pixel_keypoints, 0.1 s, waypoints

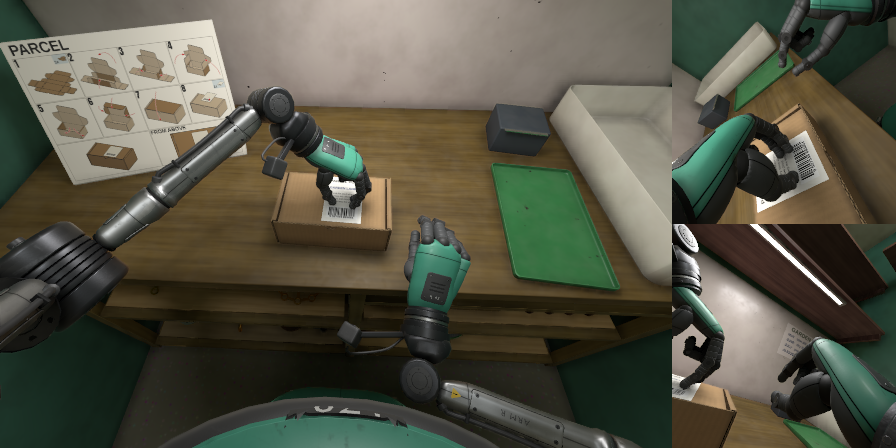R 138 9 494, 10 -53 84, 24 -81 -54, 5, tips 15 32 124, 16 61 126, 7 44 75, -10 40 66, -22 39 60. L 14 -47 582, 4 57 82, -100 -3 6, 25, tips 15 -27 124, 23 -66 125, 6 -67 126, -10 -40 66, -21 -39 60. Base. Head 3 50. Camera 541, 0 -58 -81

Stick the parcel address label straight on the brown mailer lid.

R594583504580515499585501505t500501499i500501500m500500499r500500500l500500500 L505389491496460492515461493t500499500i500500500m500499500r500500500l500500500 B500500500 E502500
